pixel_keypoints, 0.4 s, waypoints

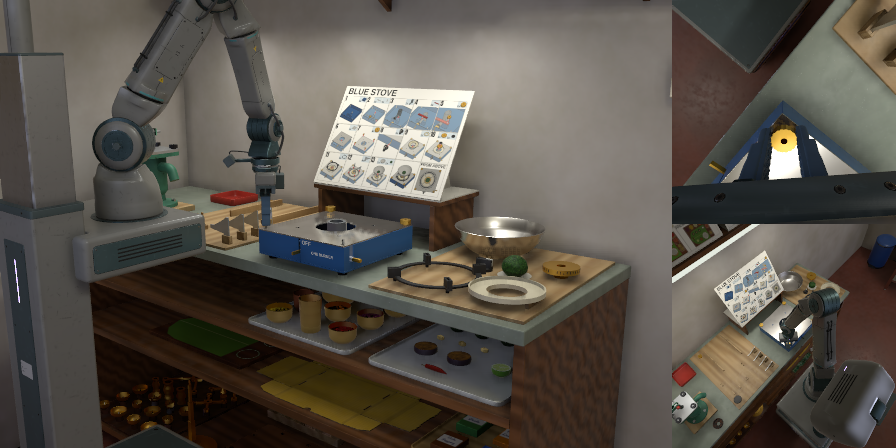R -171 -12 1818, -1 97 23, -9 -23 97, 24. Base. Camera 508, 0 -97 -23

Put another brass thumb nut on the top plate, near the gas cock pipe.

R429421501429494507431492494 B500500500
